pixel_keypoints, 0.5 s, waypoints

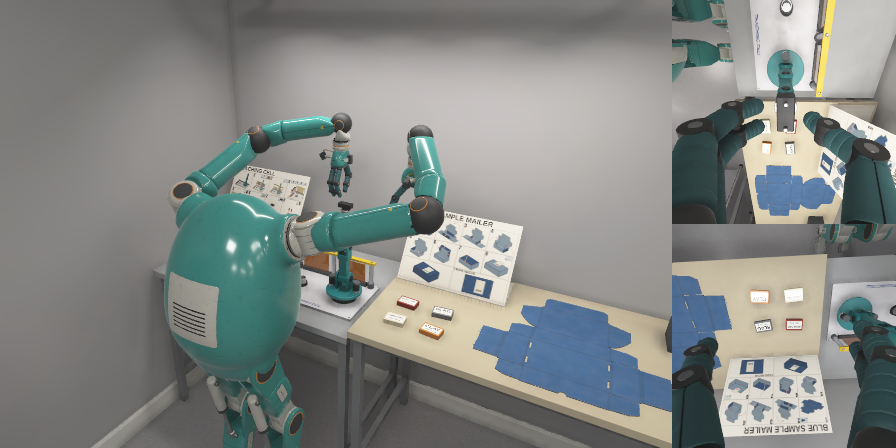R 235 -31 1431, -2 92 40, -87 -21 44, 126, tips 0 -75 146, 12 74 147, -12 74 147. L 18 -118 1655, 0 92 38, 53 -33 79, 38, tips 0 28 146, 12 -27 147, -12 -27 147. Base. Camera 985, 1 -92 -40

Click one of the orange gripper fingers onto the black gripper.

R579427501599491500554476500i500500500m500500500 L461433554467475554457484551t500500500i500500500m500500499 B500500500
